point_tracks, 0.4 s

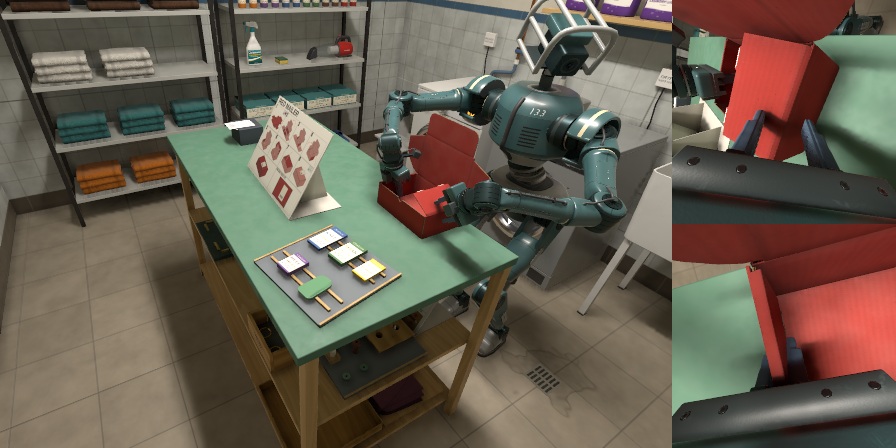R 221 -110 1363, 23 70 67, 50 51 -70, 9. L 318 -39 1145, -25 14 96, 39 92 -3, 48. Base. Camera 697, 4 -82 -57
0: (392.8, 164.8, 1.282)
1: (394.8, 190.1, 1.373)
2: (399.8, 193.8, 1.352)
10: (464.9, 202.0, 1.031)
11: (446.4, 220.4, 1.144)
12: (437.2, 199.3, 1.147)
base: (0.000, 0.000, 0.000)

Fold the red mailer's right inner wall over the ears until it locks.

0: (392.2, 168.6, 1.288)
1: (395.8, 193.6, 1.377)
2: (399.3, 196.1, 1.363)
10: (445.0, 186.3, 1.075)
11: (447.6, 218.1, 1.158)
12: (433.7, 202.7, 1.193)
base: (0.000, 0.000, -0.001)
